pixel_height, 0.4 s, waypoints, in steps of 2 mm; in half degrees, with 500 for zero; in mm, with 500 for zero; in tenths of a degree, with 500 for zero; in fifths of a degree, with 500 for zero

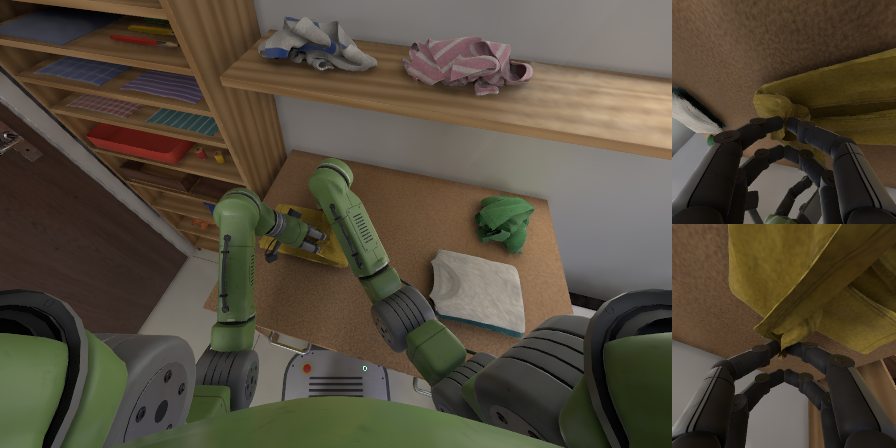R -20 596 479, -4 85 52, -95 13 -29, 1, tips 19 -9 145, 18 8 144, -18 5 143, -18 -5 143. L -52 594 328, 55 81 20, -69 31 66, 0, tips 18 8 145, 18 -8 144, -18 -5 143, -18 5 143. Base. Head 0 57. Camera 1500, 0 84 54, 100 0 0

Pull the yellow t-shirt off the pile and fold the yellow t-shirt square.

R288191444501494493499t500522488i500470481m500473483r500527483 L271230445488496488500t500479488i500530481m500527483r500473483
